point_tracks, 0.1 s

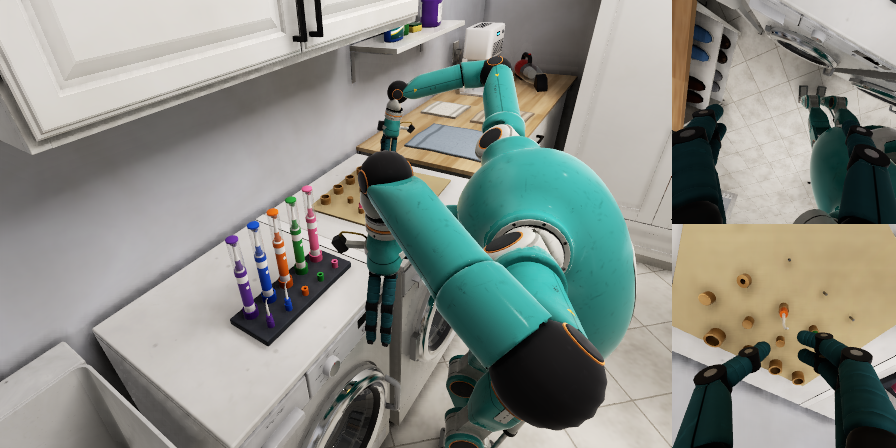R 174 -237 1465, -13 83 54, 12 55 -83, 30, tips 0 -24 146, 12 23 147, -12 23 147. L 84 131 686, 7 83 55, 26 -54 80, 126, tips 0 75 145, 12 -74 147, -12 -74 147. Base. Camera 772, -7 -83 -55
0: (390.3, 124.6, 1.401)
1: (382.1, 154.0, 1.486)
2: (385.1, 159.7, 1.445)
3: (0.000, -0.024, 0.146)
4: (0.012, 0.023, 0.147)
5: (-0.012, 0.023, 0.147)
10: (384.9, 243.4, 0.620)
11: (391.7, 273.1, 0.744)
12: (377.4, 334.2, 0.628)
13: (0.000, 0.075, 0.145)
14: (0.012, -0.074, 0.147)
15: (-0.012, -0.074, 0.147)
base: (0.000, 0.000, 0.000)

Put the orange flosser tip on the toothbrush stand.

0: (390.3, 127.3, 1.407)
1: (382.1, 156.3, 1.492)
2: (385.1, 162.2, 1.451)
5: (-0.012, 0.024, 0.147)
10: (384.9, 243.5, 0.620)
11: (391.7, 273.2, 0.744)
12: (377.4, 334.4, 0.627)
